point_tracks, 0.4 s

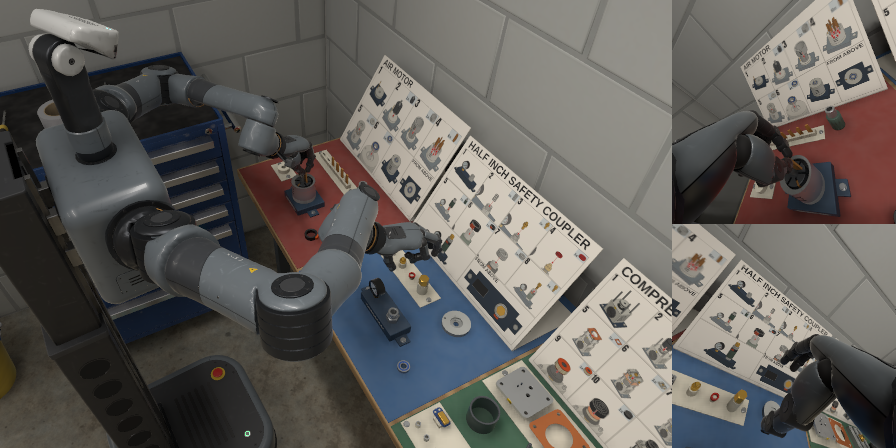R 164 70 1142, 32 59 74, 91 -41 -7, 78, tips 17 -1 123, 28 94 125, 6 94 125, -13 40 67. L -88 -144 1419, 12 61 78, -57 69 -45, 0, tips 18 -44 121, 25 -58 122, 6 -44 75, -13 -40 67. Base. Camera 1861, 0 -70 -71
0: (397.8, 222.6, 1.053)
1: (390.3, 264.8, 1.145)
2: (431.9, 246.2, 1.138)
3: (0.017, -0.001, 0.123)
4: (0.028, 0.094, 0.125)
5: (0.006, 0.094, 0.125)
6: (-0.013, 0.040, 0.067)
10: (294.1, 136.1, 1.325)
11: (299.7, 171.6, 1.414)
12: (304.2, 166.8, 1.423)
13: (0.018, -0.044, 0.121)
14: (0.025, -0.058, 0.122)
15: (0.006, -0.044, 0.075)
16: (-0.013, -0.040, 0.067)
base: (0.000, 0.000, 0.000)

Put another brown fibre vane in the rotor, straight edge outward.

0: (397.8, 222.6, 1.053)
1: (390.2, 264.8, 1.145)
2: (432.0, 246.2, 1.138)
10: (295.3, 139.4, 1.329)
11: (299.3, 174.3, 1.420)
12: (304.0, 169.7, 1.428)
13: (0.020, -0.052, 0.118)
14: (0.024, -0.052, 0.120)
16: (-0.013, -0.040, 0.066)
